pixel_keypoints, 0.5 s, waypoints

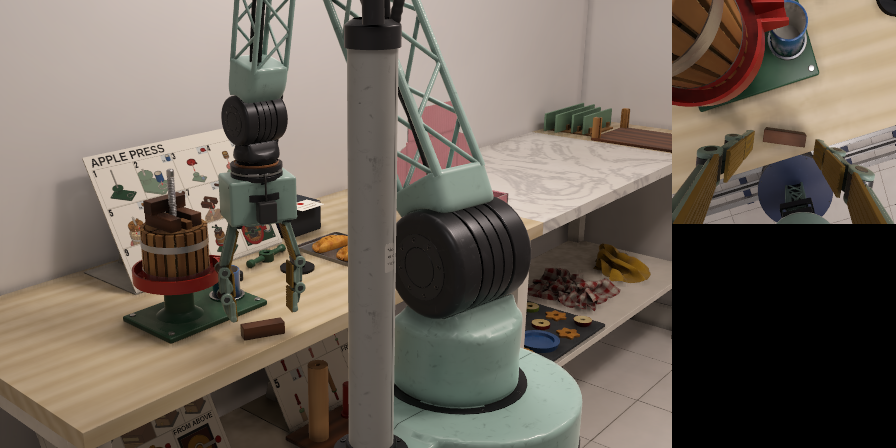R -133 143 1554, 1 95 31, 93 -13 35, 100. Base. Camera 683, -1 -95 -31

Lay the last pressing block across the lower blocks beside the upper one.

R424548506395648506458632506 B500500500
